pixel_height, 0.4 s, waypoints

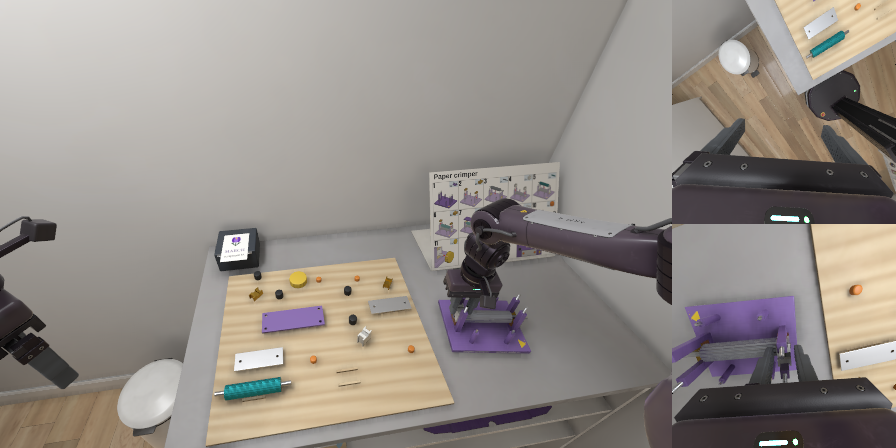R 310 661 466, 0 100 1, -100 0 3, 29. L -385 390 203, 0 100 0, 89 0 -45, 110. Base. Camera 741, 0 64 77, 100 0 0

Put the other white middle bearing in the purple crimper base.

R462290151500504500500 L035355351 B500500500
